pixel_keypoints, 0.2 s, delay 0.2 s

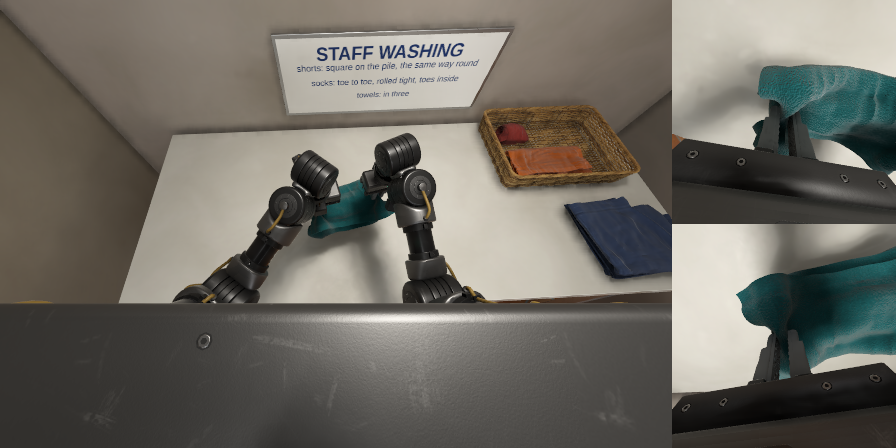R 116 -85 735, -5 28 96, -96 25 -12, 12. L -53 -41 712, -5 28 96, 96 -25 12, 12. Base. Head 0 63. Camera 818, 0 -46 -89

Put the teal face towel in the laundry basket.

R549423508543451505535454507 L479449507484473505476477507 B466500498 E499500
